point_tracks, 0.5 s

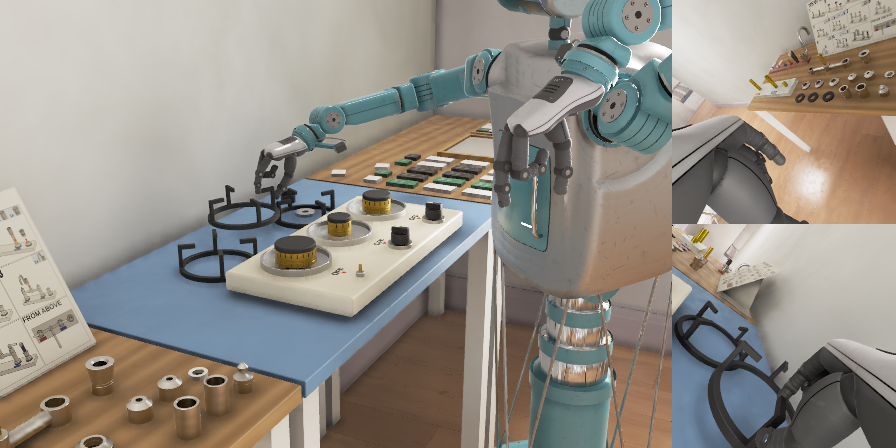R -154 -76 1848, -32 94 9, -77 -20 -61, 20, tips 15 21 124, 15 70 125, 7 44 65. L 235 -41 979, 2 95 33, 87 -17 45, 48, tips 15 -3 124, 15 -90 126, 6 -43 74. Base. Camera 628, -2 -95 -33
0: (283.2, 138.8, 1.838)
1: (273.9, 191.5, 1.860)
2: (259.3, 187.5, 1.836)
3: (0.015, 0.021, 0.124)
4: (0.015, 0.070, 0.125)
5: (0.007, 0.044, 0.065)
10: (537.9, 88.4, 0.940)
11: (553.2, 184.3, 0.995)
12: (509.5, 193.2, 0.964)
13: (0.015, -0.003, 0.124)
14: (0.015, -0.090, 0.126)
15: (0.006, -0.043, 0.074)
base: (0.000, 0.000, 0.000)

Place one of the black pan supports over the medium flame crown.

0: (308.9, 112.2, 1.864)
1: (302.5, 164.9, 1.869)
2: (297.3, 162.8, 1.846)
3: (0.016, 0.037, 0.121)
4: (0.017, 0.054, 0.121)
5: (0.007, 0.045, 0.063)
10: (538.3, 88.6, 0.940)
11: (553.7, 184.5, 0.995)
12: (509.7, 193.4, 0.963)
15: (0.006, -0.044, 0.074)
